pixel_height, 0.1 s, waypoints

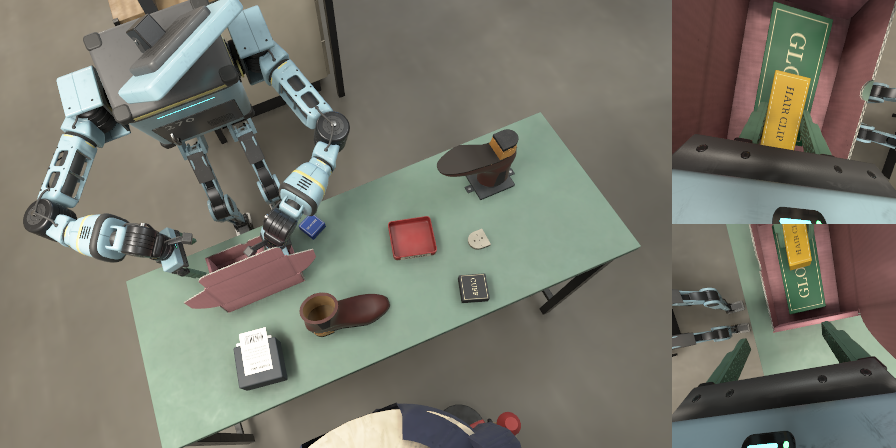R -522 1223 467, 32 94 13, 38 0 -92, 100. L -335 1327 487, -34 93 -14, -38 0 93, 44. Base. Camera 1376, -9 91 41, 99 10 0

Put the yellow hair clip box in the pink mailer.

R195257153 L270261042500500500498 B500500500
